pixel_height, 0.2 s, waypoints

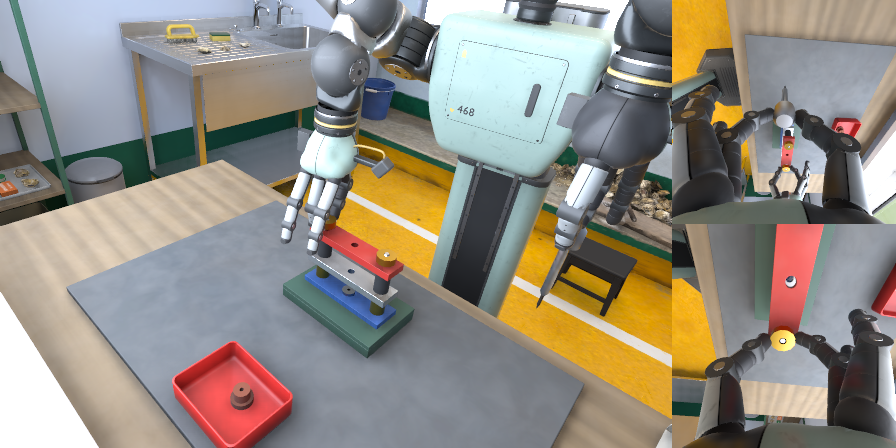R 17 368 590, 0 100 0, -50 0 -87, 25, tips 0 -23 145, 23 78 145, 0 19 146, -23 78 145. L 276 237 393, -1 100 0, -69 -1 -73, 20, tips 0 20 144, 23 -78 145, 0 -18 146, -23 -78 145. Base. Camera 532, 5 54 84, 100 -8 0

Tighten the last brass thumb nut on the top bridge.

R326216165500412500503t500499500i500500500m500502500r500500500 L572227296500501500486t500488496i500499500m500518493r500499500 B500500500
